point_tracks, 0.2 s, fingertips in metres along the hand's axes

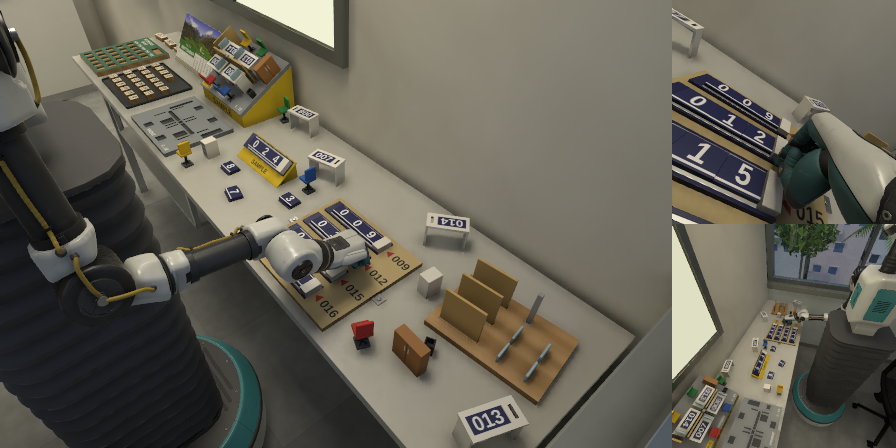R 32 83 979, 22 50 84, 75 -63 19, 0, tips 21 44 81, 18 46 124, 6 44 74, -10 40 66, -22 39 60. Base. Camera 754, -1 -74 -68
0: (338.0, 234.3, 0.879)
1: (346.1, 263.2, 0.977)
2: (352.8, 257.4, 0.981)
3 thumb: (0.021, 0.044, 0.081)
4 index: (0.018, 0.046, 0.124)
5 middle: (0.006, 0.044, 0.074)
6 ring: (-0.010, 0.040, 0.066)
7 little: (-0.022, 0.039, 0.060)
base: (0.000, 0.000, 0.000)

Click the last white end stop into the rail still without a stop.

0: (338.1, 234.2, 0.879)
1: (346.2, 263.2, 0.977)
2: (352.9, 257.3, 0.981)
4 index: (0.017, 0.049, 0.125)
5 middle: (0.006, 0.043, 0.074)
